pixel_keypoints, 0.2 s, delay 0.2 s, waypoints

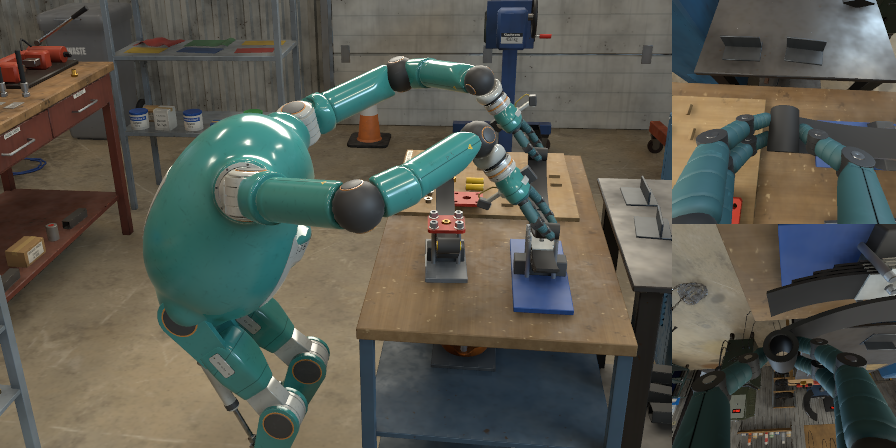R 424 8 1607, 64 73 23, 17 -42 89, 25, tips 0 -24 146, 12 18 147, -12 18 145. L 496 -175 1986, 65 73 24, -17 44 -88, 24, tips 0 22 145, 12 -21 146, -12 -19 146. Base. Camera 886, -4 -91 -41

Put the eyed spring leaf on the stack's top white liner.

R673436501709508504708499496t500527489i500477490m500483493 L668338500697395503697389497t500476489i500520493m500518493 B500477500
